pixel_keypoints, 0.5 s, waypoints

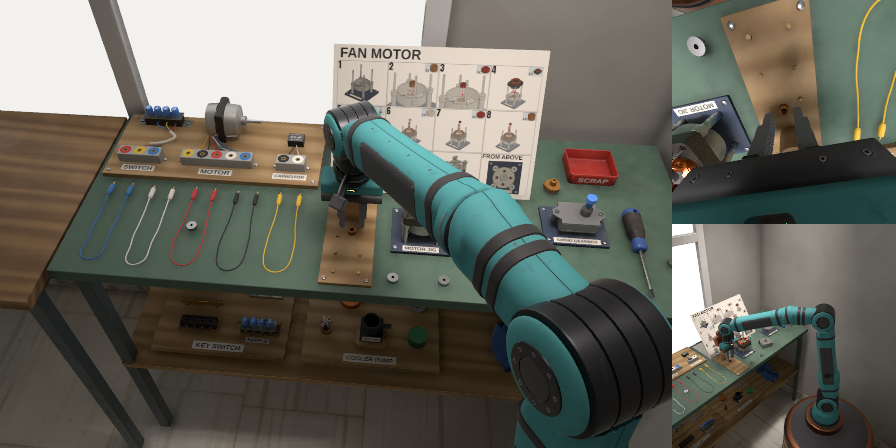R 31 -7 1124, 1 66 75, -100 -6 7, 26. Camera 882, -1 -67 -75

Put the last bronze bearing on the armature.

R515439515
